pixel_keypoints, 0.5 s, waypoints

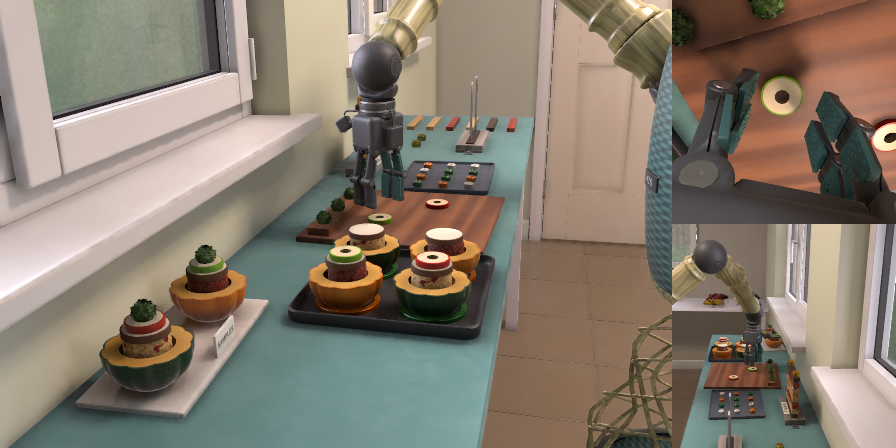R 79 -55 1302, 4 95 32, 77 -23 60, 56. Camera 431, -4 -95 -32

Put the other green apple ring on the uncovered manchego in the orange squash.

R541384506
